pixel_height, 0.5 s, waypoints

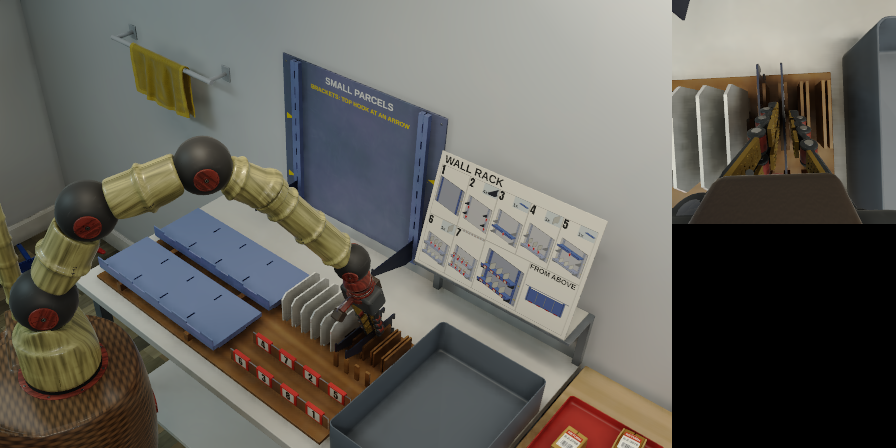R 104 1336 1362, 22 94 25, 74 0 -67, 14. Camera 1425, 0 60 80, 100 -1 0

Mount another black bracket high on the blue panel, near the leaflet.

R374327086500500500486
